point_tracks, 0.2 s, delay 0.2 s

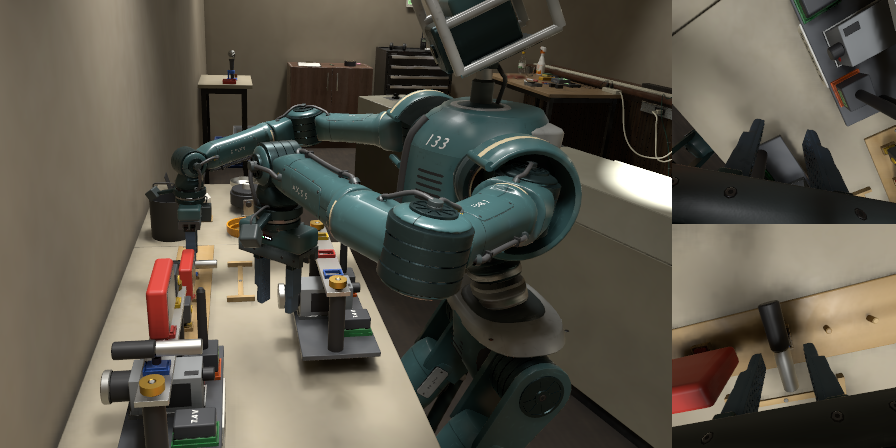R -327 63 1381, -5 94 34, -15 -34 93, 42. L -87 112 908, -4 93 36, -84 -23 50, 42. Base. Camera 628, 4 -94 -35
0: (189.5, 200.5, 1.341)
1: (190.2, 256.1, 1.353)
2: (192.2, 245.8, 1.410)
10: (277.2, 222.8, 0.865)
11: (260.4, 291.8, 0.924)
12: (293.1, 303.9, 0.893)
base: (0.000, 0.000, 0.000)

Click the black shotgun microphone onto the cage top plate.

0: (188.5, 215.1, 1.348)
1: (189.6, 270.2, 1.361)
2: (191.4, 259.2, 1.418)
10: (276.9, 222.9, 0.866)
11: (260.1, 291.8, 0.924)
12: (292.9, 303.9, 0.893)
